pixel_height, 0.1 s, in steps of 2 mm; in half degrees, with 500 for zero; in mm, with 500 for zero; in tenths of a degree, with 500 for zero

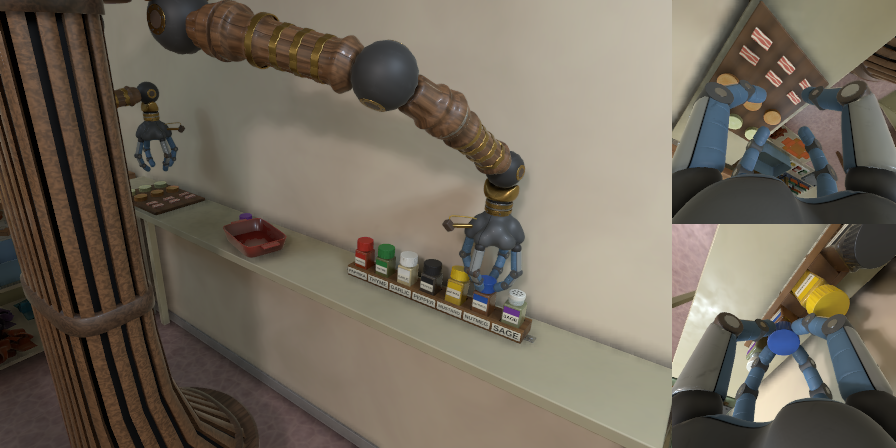R 372 556 979, -1 100 1, 73 0 68, 40, tips 0 -30 178, 29 -1 178, 1 30 178, -30 -1 178. L -715 496 1798, 0 100 0, 76 0 -64, 75, tips 0 47 179, 47 0 179, 0 -47 179, -47 0 179. Base. Camera 1531, 0 39 92, 100 -1 0

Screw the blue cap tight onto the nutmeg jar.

R486280486499546500485t500517491i474501486m500476488r524500488 L158164517500500500500t500500500i500500500m500500500r500500500 B500500500
